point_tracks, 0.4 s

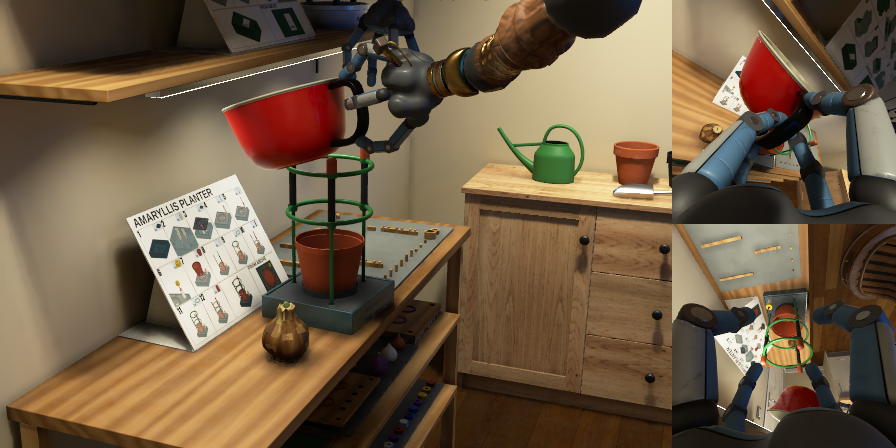R 101 -341 2094, -14 99 7, 23 10 -97, 109, tips 0 -65 179, 64 0 179, 0 64 179, -64 0 179. L 33 -215 1589, -74 11 67, -26 -96 -12, 97, tips 0 49 177, 6 0 177, 1 -67 177, -6 0 177. Base. Camera 775, 0 -96 -29
0: (385.7, 25.5, 2.085)
1: (370.9, 78.5, 2.156)
2: (386.3, 75.4, 2.031)
3: (0.000, -0.065, 0.179)
4: (0.064, 0.000, 0.179)
5: (0.000, 0.064, 0.179)
6: (-0.064, 0.000, 0.179)
10: (407.0, 87.3, 1.509)
11: (345.2, 69.6, 1.582)
12: (361.8, 133.8, 1.596)
13: (0.000, 0.049, 0.177)
14: (0.006, 0.000, 0.177)
15: (0.001, -0.067, 0.177)
16: (-0.006, 0.000, 0.177)
base: (0.000, 0.000, 0.000)

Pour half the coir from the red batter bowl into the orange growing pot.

0: (385.9, 25.4, 2.085)
1: (371.0, 78.4, 2.156)
2: (386.5, 75.3, 2.031)
3: (0.000, -0.064, 0.179)
10: (424.4, 49.5, 1.550)
11: (365.1, 45.5, 1.630)
12: (383.4, 98.8, 1.634)
13: (0.000, 0.012, 0.159)
14: (-0.043, 0.000, 0.125)
15: (0.000, -0.003, 0.150)
16: (0.043, 0.000, 0.125)
